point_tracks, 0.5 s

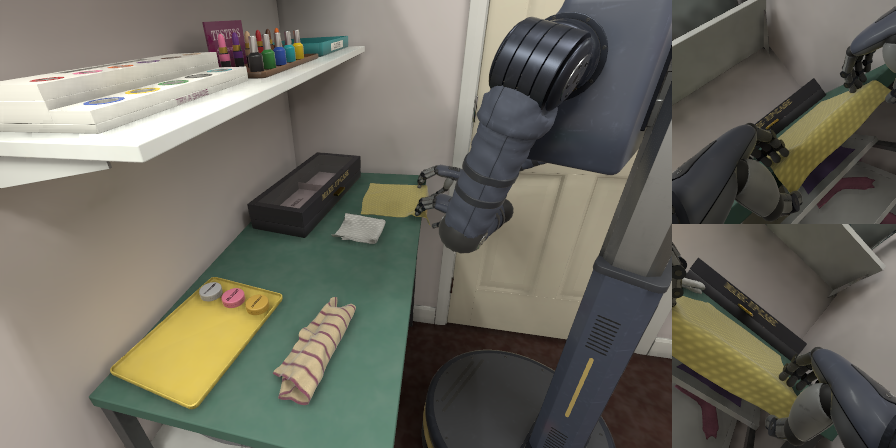R 335 -125 1314, -57 61 54, -78 -61 -13, 48, tips 15 15 124, 21 78 125, 5 77 125, -12 79 122, -27 81 109. L 295 -21 1141, -47 51 72, 66 74 -9, 47, tips 15 -15 124, 21 -78 125, 4 -77 124, -13 -79 122, -27 -81 109. Base. Camera 1021, -6 -86 -50
0: (450.6, 166.2, 1.249)
1: (433.0, 194.8, 1.318)
2: (419.2, 183.3, 1.310)
3: (0.015, 0.015, 0.124)
4: (0.021, 0.078, 0.125)
5: (0.005, 0.077, 0.125)
6: (-0.012, 0.079, 0.122)
7: (-0.027, 0.081, 0.109)
10: (454.1, 195.1, 1.054)
11: (434.7, 224.2, 1.138)
12: (420.2, 208.5, 1.144)
13: (0.015, -0.015, 0.124)
14: (0.021, -0.078, 0.125)
15: (0.004, -0.077, 0.124)
16: (-0.013, -0.079, 0.122)
17: (-0.027, -0.081, 0.109)
base: (0.000, 0.000, 0.000)

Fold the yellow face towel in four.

0: (447.5, 166.9, 1.252)
1: (430.4, 195.6, 1.322)
2: (416.5, 184.2, 1.313)
4: (0.021, 0.078, 0.126)
5: (0.004, 0.078, 0.126)
10: (448.2, 195.6, 1.060)
11: (429.6, 224.7, 1.143)
12: (415.0, 209.2, 1.150)
15: (0.004, -0.077, 0.126)
